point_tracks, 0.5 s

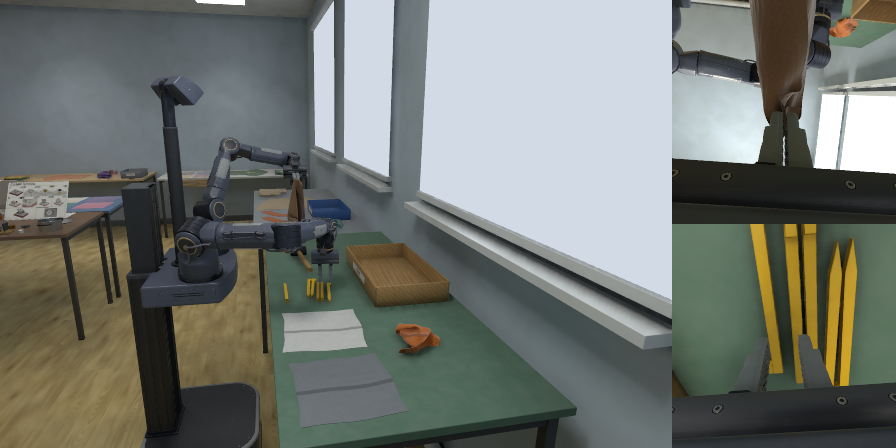R -44 226 1677, 0 97 25, -100 1 -3, 27. L -180 -199 1871, 18 54 -82, 98 -4 18, 2. Base. Camera 688, 0 -97 -25
0: (324.2, 250.1, 1.647)
1: (330.1, 277.7, 1.678)
2: (318.8, 277.9, 1.677)
10: (293.4, 168.5, 1.970)
11: (298.3, 179.7, 1.873)
12: (293.5, 179.8, 1.869)
base: (0.000, 0.000, 0.000)

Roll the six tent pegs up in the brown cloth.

0: (315.7, 244.2, 1.694)
1: (323.7, 271.2, 1.725)
2: (308.5, 271.4, 1.724)
10: (293.4, 168.5, 1.970)
11: (298.0, 179.7, 1.873)
12: (293.7, 179.8, 1.870)
